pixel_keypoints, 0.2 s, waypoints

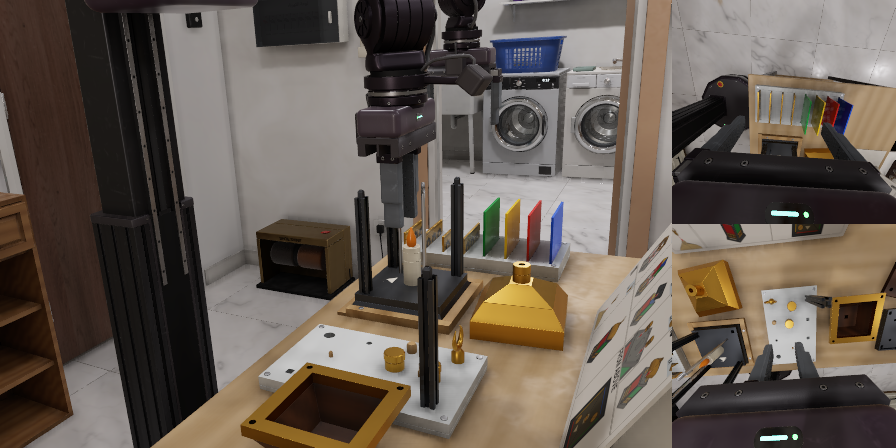R 74 -14 677, 6 95 30, -47 29 -83, 31. L 229 -195 1094, 6 95 29, 88 9 -47, 110. Base. Camera 376, -6 -95 -29

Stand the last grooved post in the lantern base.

R576336420588496430569519419 L624238500 B500500500
